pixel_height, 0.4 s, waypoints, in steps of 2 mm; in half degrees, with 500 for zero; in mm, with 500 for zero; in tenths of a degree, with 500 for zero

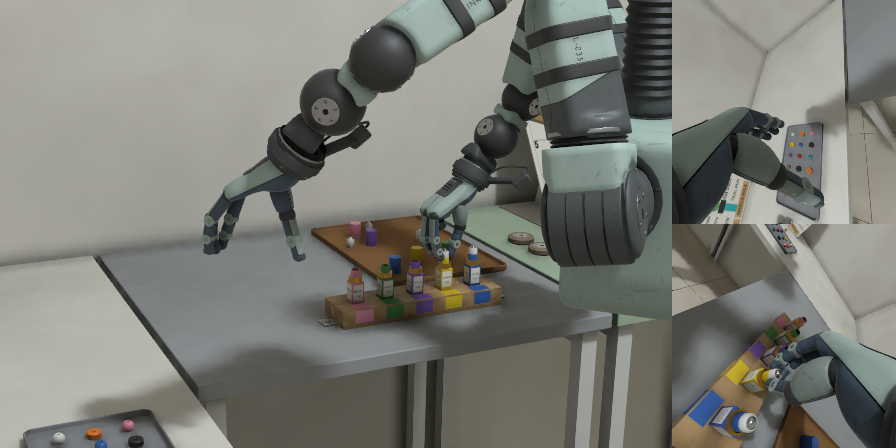R 175 554 1697, 1 100 0, -91 1 -41, 6, tips 13 29 104, 20 49 106, 6 47 105, -8 36 47. L -86 391 1210, 0 100 0, 92 0 -38, 81, tips 13 10 103, 18 -89 104, 3 -89 105, -11 -90 102. Base. Camera 1444, 0 29 96, 100 0 0

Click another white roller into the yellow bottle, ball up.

R443252444501503500503t500498500i500501500m500502500r500500500 L257247527500500500500 B500500500
